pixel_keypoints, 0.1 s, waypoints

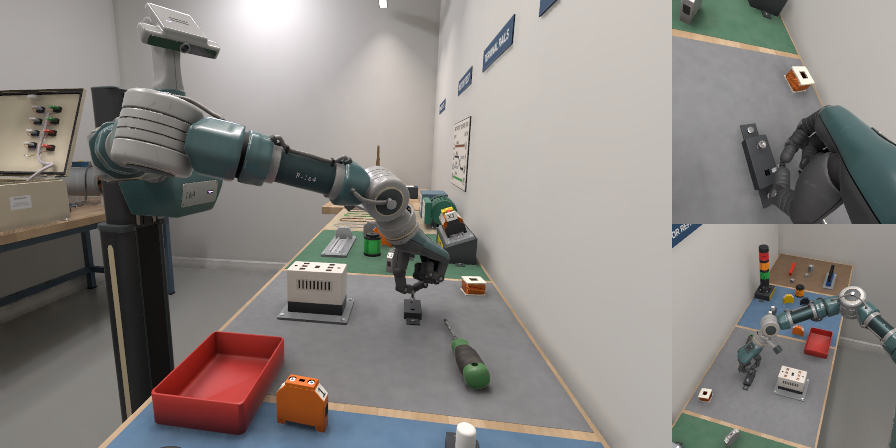R 145 129 694, -1 98 20, 82 -11 57, 1, tips 18 34 106, 19 55 108, 7 45 63, -11 43 56, -22 42 51. Base. Camera 302, 0 -98 -19

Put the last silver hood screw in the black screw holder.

R581511501575608503581605498t500502499i500498499m500499504r500499503l501499502 B500500500
